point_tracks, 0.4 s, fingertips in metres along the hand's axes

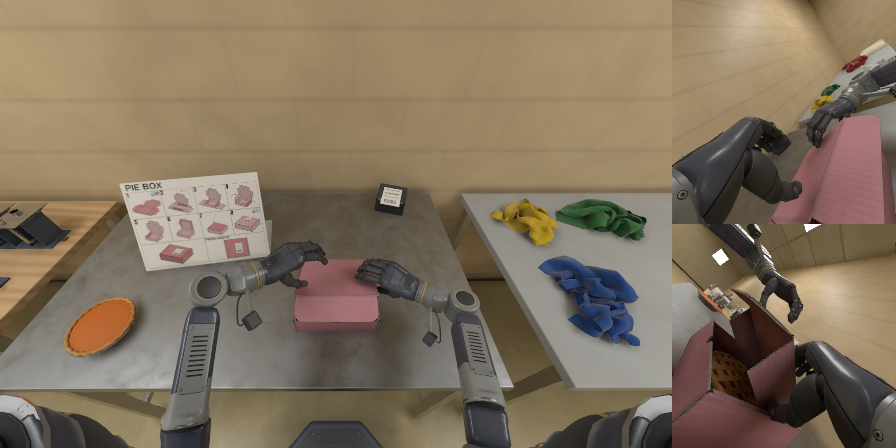R 92 166 692, -60 14 79, -66 -63 -40, 56, tips 15 14 124, 21 86 125, 4 84 125, -12 85 122, -27 87 109. L -58 119 607, 51 35 78, -63 77 6, 59, tips 15 -10 124, 21 -84 125, 4 -84 125, -12 -85 121, -27 -87 109. Base. Head 0 45. Camera 713, 0 -71 -71
0: (402.1, 283.6, 0.598)
1: (375.5, 288.3, 0.708)
2: (359.2, 273.9, 0.677)
3 thumb: (0.015, 0.014, 0.124)
4 index: (0.021, 0.086, 0.125)
5 middle: (0.004, 0.084, 0.125)
6 ring: (-0.012, 0.085, 0.122)
7 little: (-0.027, 0.087, 0.109)
10: (278.7, 259.3, 0.513)
11: (302.0, 282.7, 0.610)
12: (322.0, 258.5, 0.605)
13 thumb: (0.015, -0.010, 0.124)
14 index: (0.021, -0.084, 0.125)
15 middle: (0.004, -0.084, 0.125)
16 ring: (-0.012, -0.085, 0.121)
17 little: (-0.027, -0.087, 0.109)
base: (0.000, 0.000, 0.000)
head: (0.000, 0.785)

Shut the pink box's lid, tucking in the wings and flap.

0: (400.5, 284.7, 0.604)
1: (374.9, 289.6, 0.715)
2: (357.7, 274.6, 0.683)
3 thumb: (0.015, 0.008, 0.125)
4 index: (0.021, 0.080, 0.125)
10: (295.3, 255.2, 0.504)
11: (313.7, 288.7, 0.586)
12: (332.4, 261.0, 0.601)
13 thumb: (0.015, -0.009, 0.124)
15 middle: (0.004, -0.085, 0.125)
16 ring: (-0.012, -0.086, 0.121)
17 little: (-0.027, -0.088, 0.109)
